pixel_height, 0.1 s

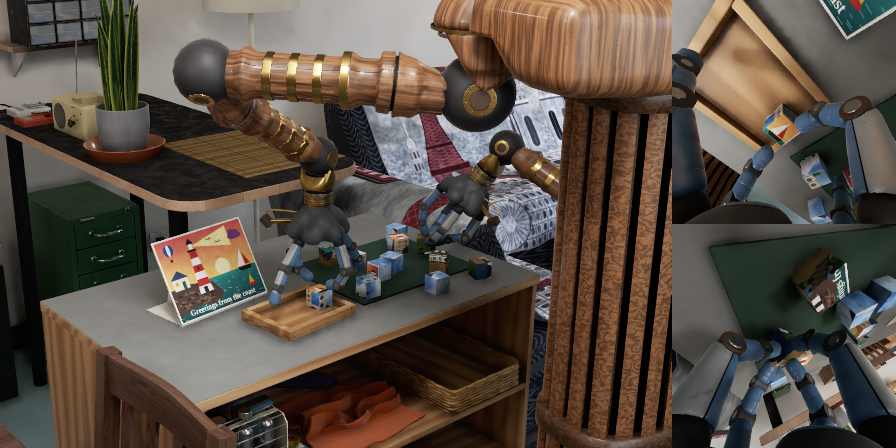R 234 799 2227, -58 81 11, -80 -59 14, 17, tips 0 -19 175, 27 -1 179, 0 17 175, -27 -1 179. L -35 799 1919, 0 100 1, -72 0 69, 45, tips 0 32 163, 129 0 170, 0 -33 163, -130 0 170. Base. Camera 857, 0 33 95, 100 0 0

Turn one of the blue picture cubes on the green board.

R431236055502526505499t500501499i488500495m500499500r512500495 L322274075502483494501t500501500i511500493m500500500r488500491 B500500500
